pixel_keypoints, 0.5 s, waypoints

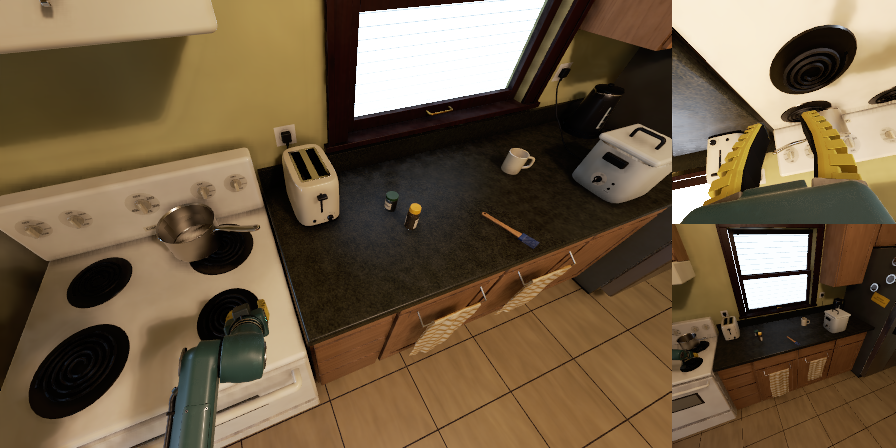R -218 216 673, -28 -3 96, -92 31 -26, 44. Base. Camera 767, 0 -66 -75

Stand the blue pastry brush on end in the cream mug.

R411656500424621499401633502 B551500509
